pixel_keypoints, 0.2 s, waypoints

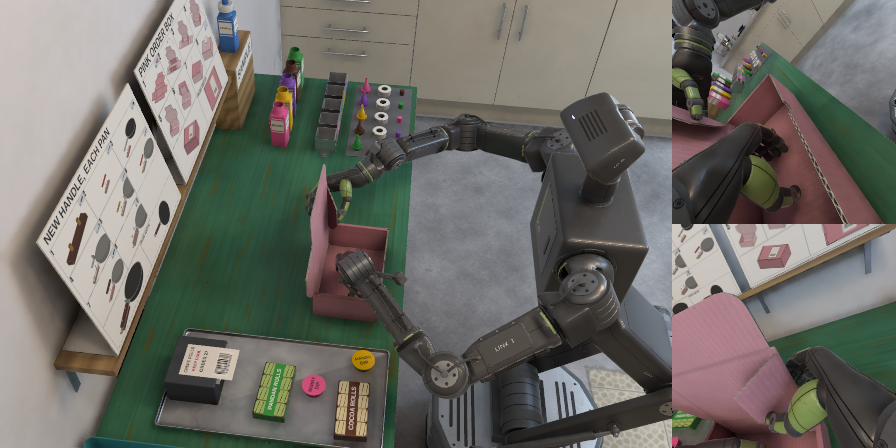R -28 -24 1710, -32 93 -20, -93 -27 24, 54, tips 15 11 124, 21 80 125, 4 80 125, -13 81 121, -28 82 109. L 41 153 1719, -16 66 73, -12 72 -68, 50, tips 14 -14 124, 21 -80 125, 4 -80 125, -13 -80 121, -28 -83 109. Base. Camera 2160, 2 -69 -72

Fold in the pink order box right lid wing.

R494422497493495496462480498t501500500m500500500l500500501 L523549505513614502517578505t501500500i500497501m500501501r500500500 B500500500
